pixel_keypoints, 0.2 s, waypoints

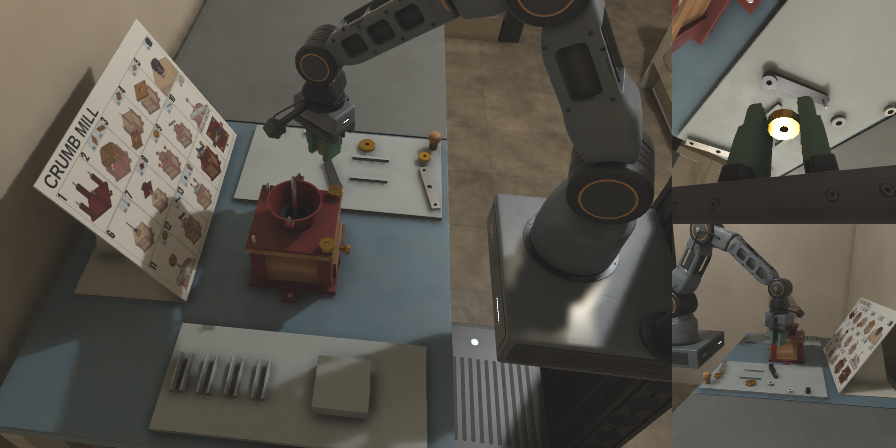R -21 -138 978, -1 64 77, -74 -52 42, 24. Base. Camera 782, 2 -64 -77

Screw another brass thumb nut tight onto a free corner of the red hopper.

R465306459472394469462388456 B500500500
